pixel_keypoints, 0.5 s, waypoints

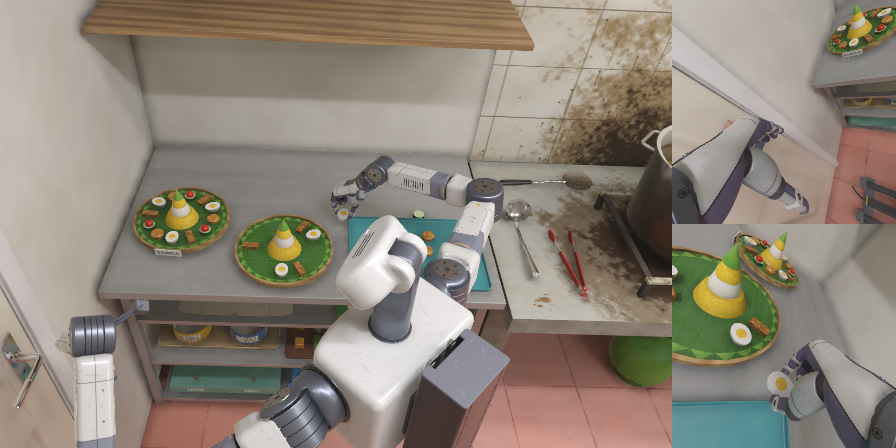R 23 -35 1799, -3 73 68, -91 -31 29, 18, tips 15 23 124, 15 67 125, 7 44 66, -10 41 59, -21 41 54. L -493 276 1174, -4 73 68, 72 50 -49, 96, tips 15 12 123, 21 -106 124, 4 -106 125, -13 -107 122, -28 -104 102. Base. Camera 1268, 4 -73 -68

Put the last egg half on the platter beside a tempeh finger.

R477436489478484488474477490t500506499i501494499m500500500r500500500l500500500 L247644500 B500500500
